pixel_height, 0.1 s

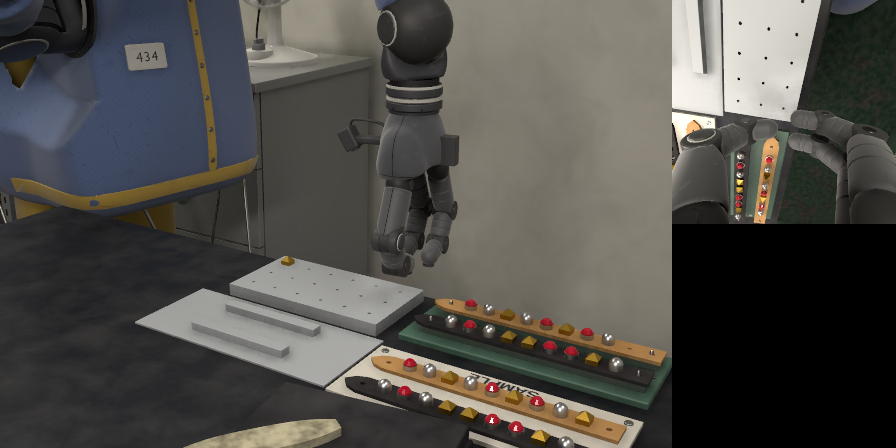R 84 348 869, 1 100 -1, 46 1 89, 13, tips 0 -19 159, 15 17 160, -15 17 160. Base. Camera 396, 0 32 95, 100 0 0

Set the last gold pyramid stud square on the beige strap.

R371256048501495501501t500500500i500500500m500500500 B500500500
